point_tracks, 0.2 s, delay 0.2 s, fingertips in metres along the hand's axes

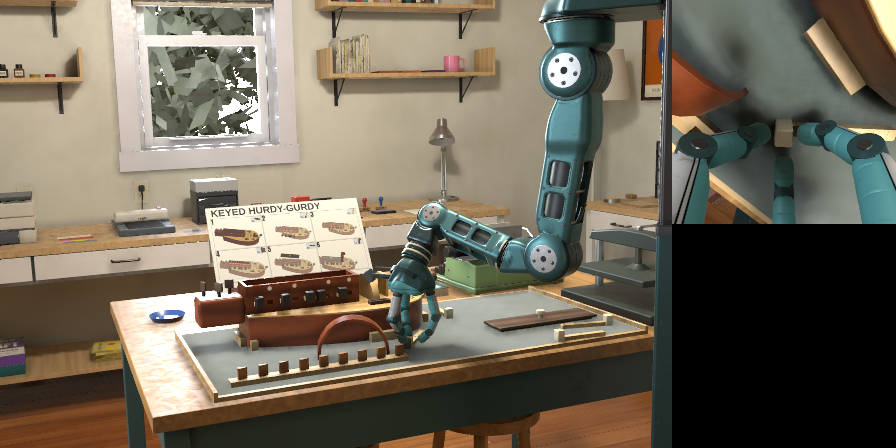R 157 230 1611, 1 99 15, 76 -10 64, 28, tips 0 -23 153, 19 11 152, -19 11 152. Base. Camera 503, -3 -99 -14
0: (410.5, 277.1, 1.594)
1: (402.1, 335.7, 1.596)
2: (418.2, 331.2, 1.627)
3 thumb: (0.000, -0.023, 0.153)
4 index: (0.019, 0.011, 0.152)
5 middle: (-0.019, 0.011, 0.152)
base: (0.000, 0.000, 0.000)

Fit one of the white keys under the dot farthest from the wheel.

0: (427.6, 273.3, 1.577)
1: (402.4, 326.5, 1.593)
2: (418.1, 324.9, 1.625)
3 thumb: (0.000, -0.022, 0.153)
